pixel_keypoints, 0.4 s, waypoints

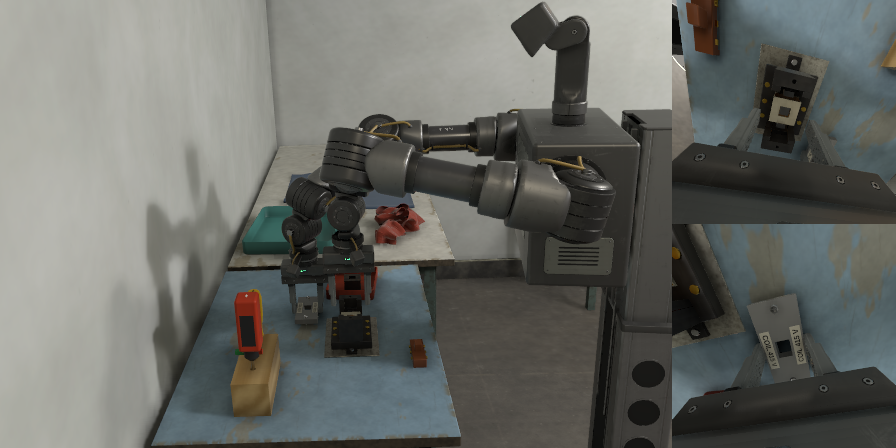R -70 203 1641, 5 94 33, -100 4 3, 53. L 32 168 1501, 5 94 33, -100 4 3, 64. Base. Camera 749, -5 -94 -33

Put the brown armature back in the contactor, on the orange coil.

R465513484480581485455583485 L538527467526605467554603467 B500500500
